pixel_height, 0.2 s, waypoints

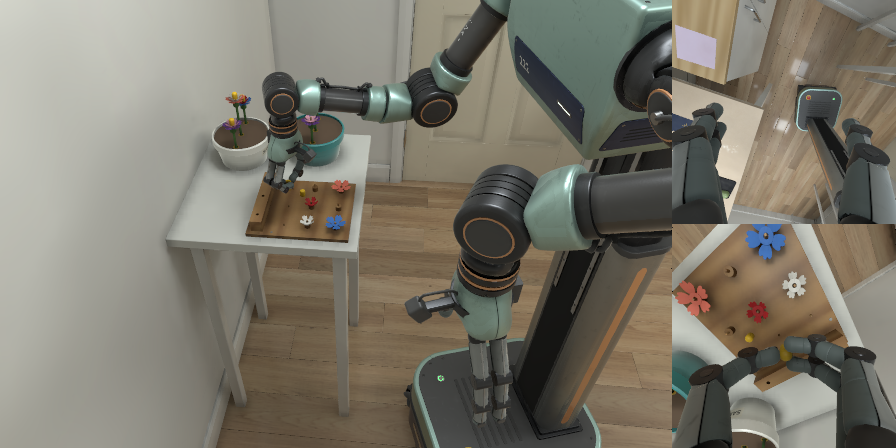R -127 836 1003, 0 100 1, -60 0 -80, 4, tips 0 -12 130, 12 8 130, -12 9 131. L 143 595 386, 0 100 0, -19 0 98, 126, tips 0 75 145, 12 -74 147, -12 -74 147. Base. Camera 931, -2 69 72, 100 2 0

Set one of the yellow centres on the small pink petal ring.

R293160130500523500497t500502499i500500500m500498499 L466355336500500500500
